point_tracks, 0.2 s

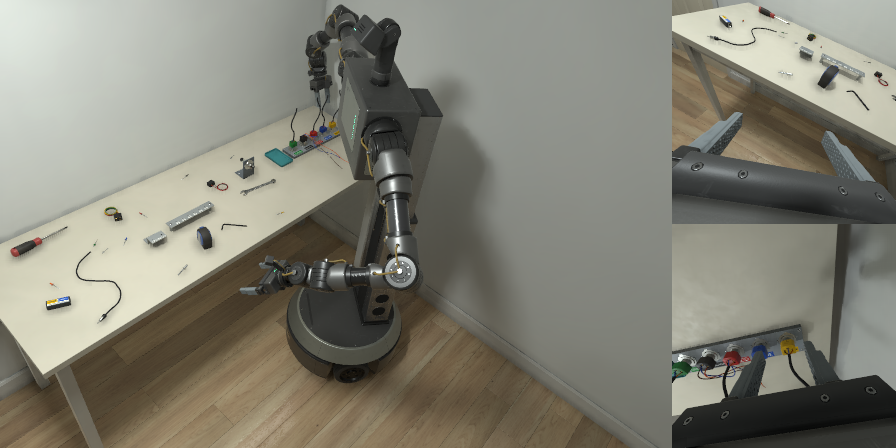R -61 -596 2530, 11 86 50, 66 -44 61, 54. L -266 175 1672, -81 10 57, 41 -61 68, 110. Base. Camera 1404, 12 -73 -67
0: (319.4, 77.0, 2.469)
1: (317.3, 103.7, 2.508)
2: (327.5, 99.2, 2.552)
10: (280.9, 275.5, 1.603)
11: (263.1, 263.7, 1.716)
12: (242.4, 291.0, 1.628)
base: (0.000, 0.000, 0.000)

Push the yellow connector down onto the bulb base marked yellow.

done
